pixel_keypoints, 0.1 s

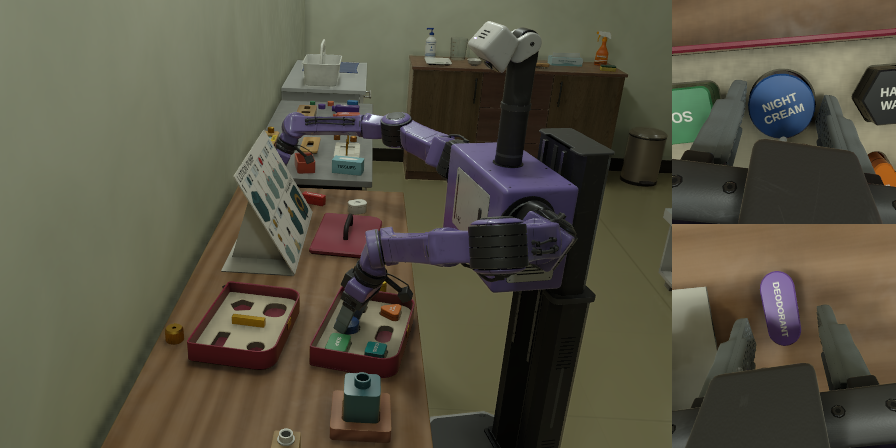R -216 -136 2216, -42 83 36, 0 -40 92, 52. L 28 213 1503, -32 79 52, 49 -33 80, 59. Base. Camera 1617, 3 -92 -40

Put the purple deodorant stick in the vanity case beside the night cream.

R445399503430451505431441501 L523558491512608491496632489 B500500500
